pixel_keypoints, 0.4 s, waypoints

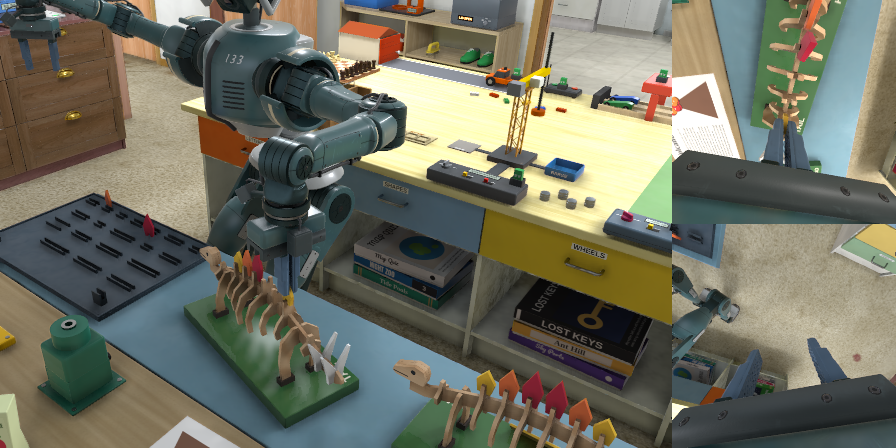R -774 -418 1669, -2 88 48, -100 -4 4, 61. L -76 95 984, -3 88 48, 80 -27 54, 4. Base. Camera 745, 3 -87 -49

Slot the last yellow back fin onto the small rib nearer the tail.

R198193500 L451501507456598506446604508 B500500500
